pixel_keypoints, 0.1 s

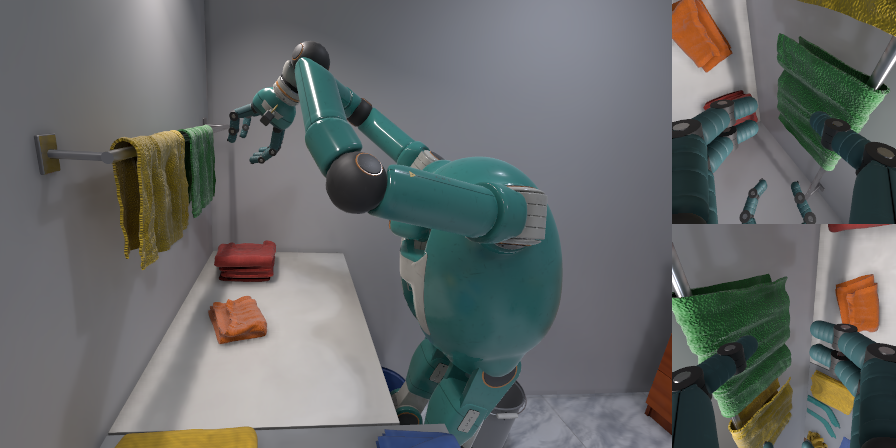R -224 -227 1014, -64 77 6, 75 60 28, 46, tips 0 -32 145, 12 31 147, -12 31 146. L -201 -171 817, -65 60 47, -75 -61 -26, 46, tips 0 32 145, 12 -31 147, -12 -31 146. Base. Camera 1356, 6 -96 -29

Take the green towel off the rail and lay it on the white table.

R440303493401341492423369494t500500500i500500500m500501500 L433296484388342484415376486t500500500i500500500m500500499 B500500500
